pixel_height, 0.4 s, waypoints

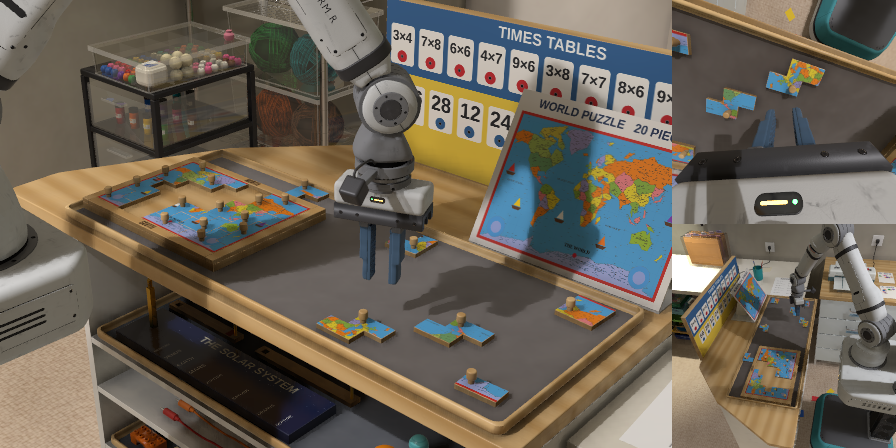R 55 589 1073, -1 100 1, -93 -1 36, 22. Base. Camera 667, 0 44 90, 100 0 0

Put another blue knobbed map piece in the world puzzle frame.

R471341064499544500500 B500500500
